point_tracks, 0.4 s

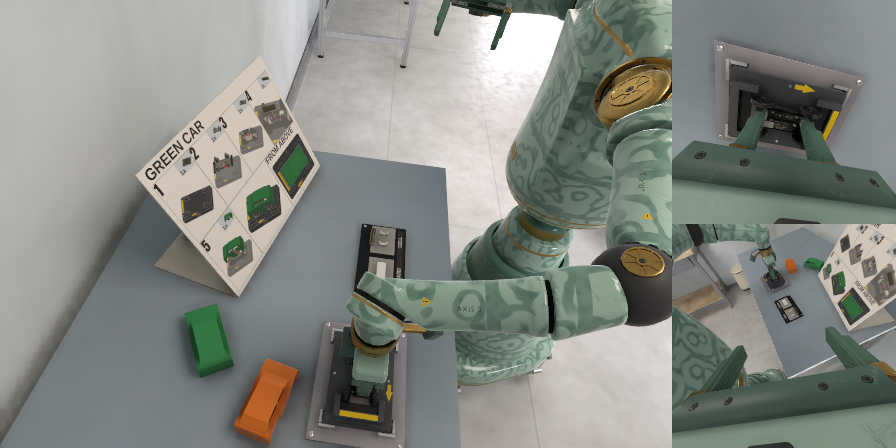R 272 -394 920, -36 93 -9, -92 -33 21, 110. L 49 243 723, -4 67 75, -13 74 -66, 50. Base. Camera 746, 6 -66 -75
0: (483.9, -16.1, 0.931)
1: (496.1, 42.2, 0.907)
2: (435.1, 27.1, 0.934)
10: (372.6, 336.3, 0.634)
11: (362.8, 391.9, 0.700)
12: (366.5, 351.1, 0.746)
base: (0.000, 0.000, 0.000)

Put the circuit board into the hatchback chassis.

0: (483.8, -16.1, 0.931)
1: (496.0, 42.2, 0.907)
2: (435.0, 27.1, 0.934)
10: (373.0, 336.6, 0.634)
11: (362.7, 397.4, 0.695)
12: (367.3, 346.7, 0.752)
